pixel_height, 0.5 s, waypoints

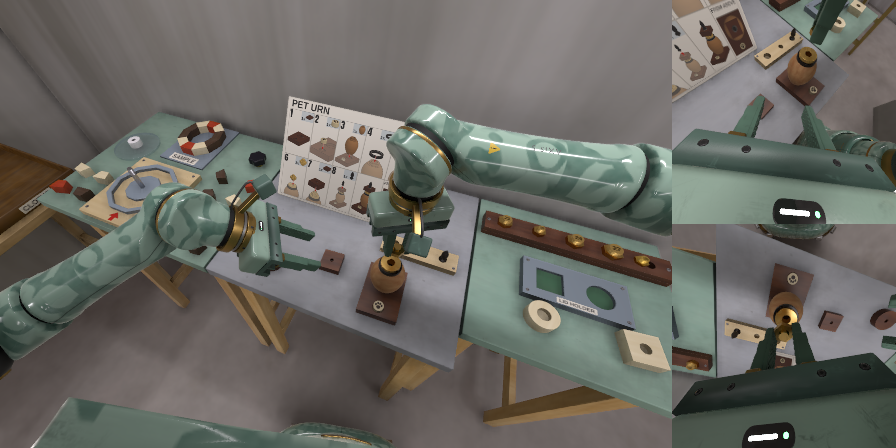R 105 419 272, 0 100 0, -99 0 -13, 22. L -47 433 277, 75 64 16, 20 0 -98, 53. Base. Head 8 52. Camera 571, 0 79 61, 100 0 0

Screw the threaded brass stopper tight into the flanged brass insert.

R394248150500499500478 L308249138 B500500500
